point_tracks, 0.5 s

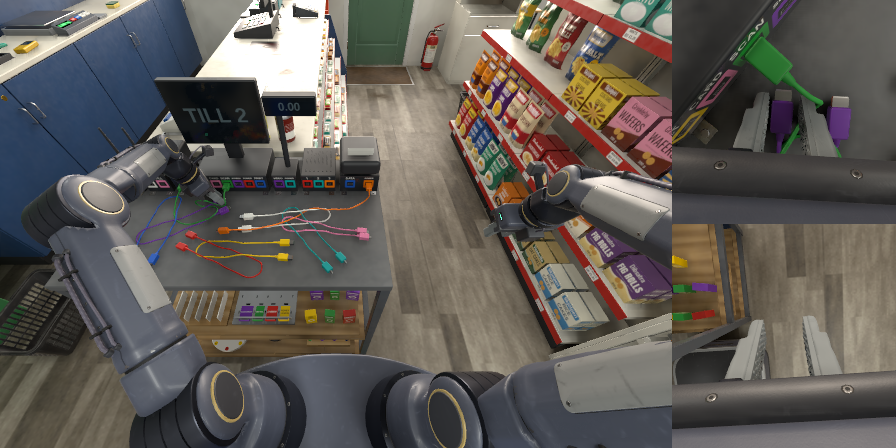R 382 18 616, 0 31 95, 100 -1 1, 31. L -377 -83 839, 28 42 86, 60 63 -50, 25. Base. Head 0 52. Camera 1505, 0 -62 -79
0: (533.3, 212.9, 0.502)
1: (485.7, 230.7, 0.616)
2: (507.1, 230.5, 0.616)
10: (189.8, 175.5, 0.736)
11: (220.7, 201.2, 0.828)
12: (215.6, 193.2, 0.850)
base: (0.000, 0.000, 0.000)
head: (-0.002, 0.902)

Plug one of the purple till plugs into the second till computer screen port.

0: (533.4, 212.9, 0.502)
1: (485.7, 230.7, 0.615)
2: (507.2, 230.6, 0.616)
10: (186.2, 177.5, 0.731)
11: (216.1, 200.6, 0.831)
12: (213.8, 196.9, 0.840)
head: (-0.003, 0.899)
